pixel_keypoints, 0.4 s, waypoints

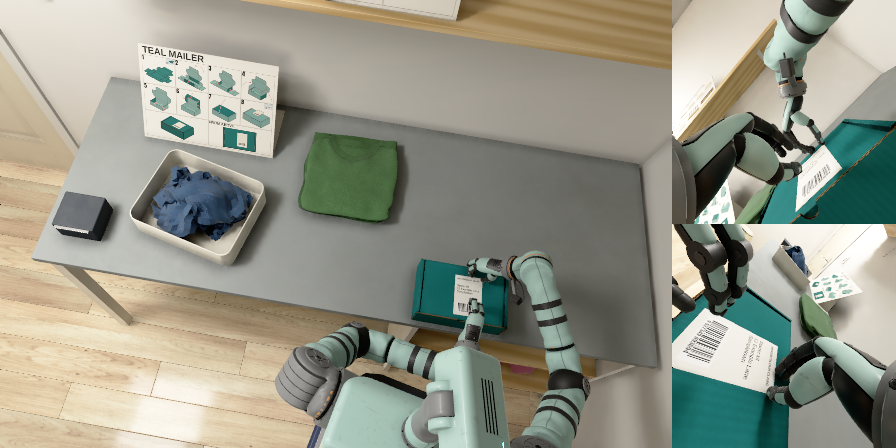R 397 147 1514, -6 42 90, -85 -50 18, 18, tips 12 24 104, 18 55 105, 4 55 105. L 361 226 1435, 11 -34 94, -18 92 35, 18, tips 13 -24 104, 18 -54 106, 3 -55 105. Base. Camera 1496, 5 -43 -90

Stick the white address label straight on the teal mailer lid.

R653555505644582505635574504t501507498i500497500m499498500 L640645523632619522635598518t499501501i500500500m500500500 B500500500
